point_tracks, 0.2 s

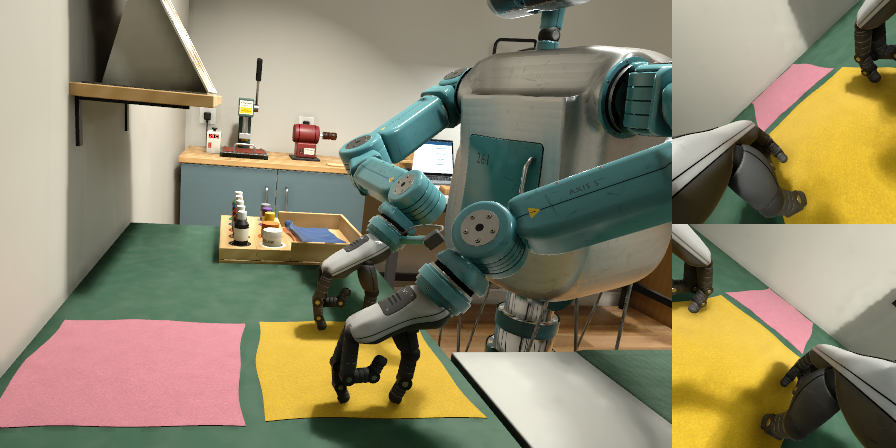R 9 149 773, -8 99 12, -98 -6 -19, 29, tips 15 17 124, 15 77 125, 6 43 74. L 39 194 589, -11 96 25, 98 6 18, 29, tips 14 -16 124, 15 -77 125, 6 -44 74. Base. Camera 1131, 9 -97 -22
0: (347.8, 243.1, 0.759)
1: (356.4, 321.4, 0.778)
2: (325.1, 320.5, 0.768)
3: (0.015, 0.017, 0.124)
4: (0.015, 0.077, 0.125)
5: (0.006, 0.043, 0.074)
10: (382.5, 294.8, 0.559)
11: (389.2, 390.8, 0.594)
12: (347.8, 390.7, 0.585)
13: (0.014, -0.016, 0.124)
14: (0.015, -0.077, 0.125)
15: (0.006, -0.044, 0.074)
base: (0.000, 0.000, 0.000)

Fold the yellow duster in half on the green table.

0: (347.6, 244.3, 0.759)
1: (356.4, 322.5, 0.778)
2: (324.6, 321.6, 0.769)
3: (0.016, 0.016, 0.124)
10: (383.6, 297.5, 0.559)
11: (390.0, 393.3, 0.594)
12: (349.0, 393.2, 0.585)
13: (0.015, -0.017, 0.125)
